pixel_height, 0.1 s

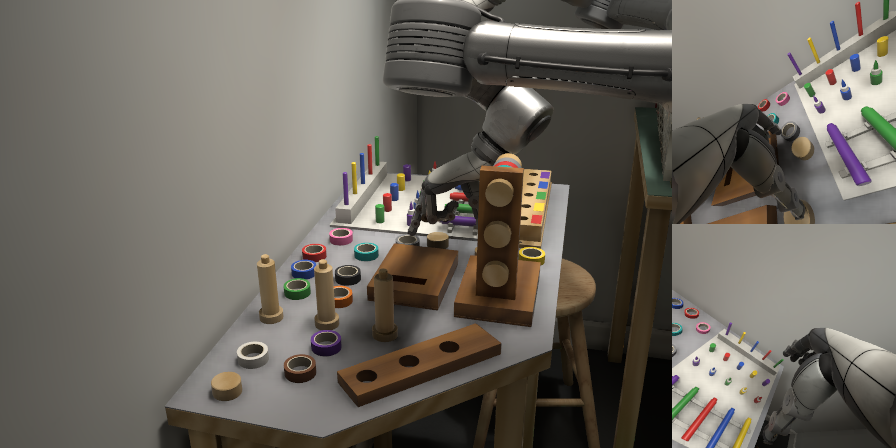R 207 313 1341, 0 100 0, -95 0 32, 104, tips 9 -10 133, 25 112 135, 7 113 135, -11 113 131. L 163 520 1080, 0 100 0, 99 0 -15, 73, tips 9 10 133, 17 -112 134, 6 -48 83, -11 -43 71. Base. Camera 558, -2 42 91, 100 5 0

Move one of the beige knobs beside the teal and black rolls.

R452070245500500500500 L447228038501502500496t501496501i500503501m500500498r500500500 B500500500
